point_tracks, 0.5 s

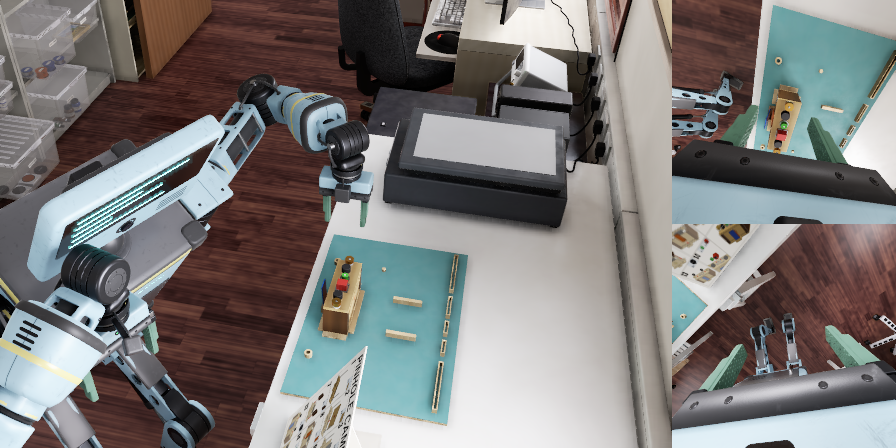R -338 229 1153, -1 76 65, -62 50 -61, 110. L 21 -14 1636, -1 77 64, 97 15 -17, 70. Base. Camera 1257, 1 -76 -65
0: (107.0, 315.7, 1.075)
1: (152.9, 342.5, 1.192)
2: (87.6, 393.7, 1.113)
10: (345.5, 173.7, 1.559)
11: (364.0, 219.9, 1.628)
12: (325.0, 213.8, 1.643)
base: (0.000, 0.000, 0.000)

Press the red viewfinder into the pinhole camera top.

0: (107.1, 315.8, 1.075)
1: (152.9, 342.6, 1.192)
2: (87.7, 393.8, 1.113)
10: (346.1, 169.0, 1.571)
11: (364.4, 215.0, 1.641)
12: (325.7, 208.9, 1.655)
